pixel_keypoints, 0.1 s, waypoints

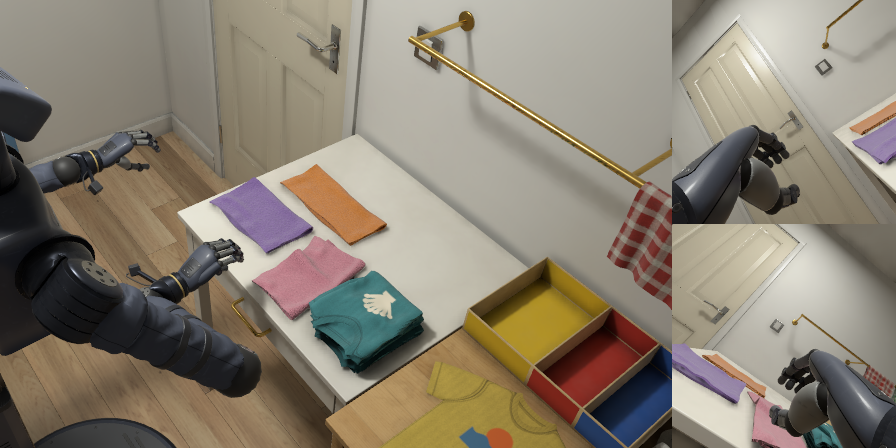R -248 80 1627, 56 4 83, 46 -85 -27, 31, tips 15 24 124, 21 70 125, 4 70 125, -13 70 121, -27 73 109. L -487 -175 1862, 57 16 80, -52 83 20, 38, tips 15 -20 124, 21 -73 125, 4 -74 125, -13 -74 122, -28 -75 109. Base. Camera 2095, 6 -72 -69

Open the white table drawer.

R348568499384582498394551495t500500500i500500500m500500500l500500500 L277382500308415500320383499t500500500i500500500m500500500l500500500 B500500500
